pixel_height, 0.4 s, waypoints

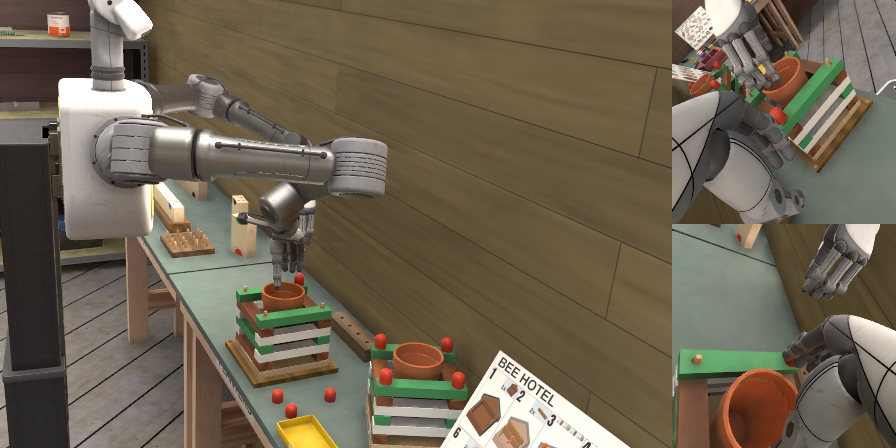R -83 699 1624, -1 100 -4, 21 4 98, 104, tips 9 -9 133, 25 112 135, 6 112 135, -11 113 131. L -59 693 1867, 0 100 0, -9 0 100, 31, tips 15 -27 134, 25 -74 135, 7 -74 136, -12 -74 132. Camera 926, 2 33 94, 100 -7 0

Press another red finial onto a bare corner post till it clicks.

R299284231502520499470t503517501i500483501m500485500r500484500 L296237233t500501500r500501500
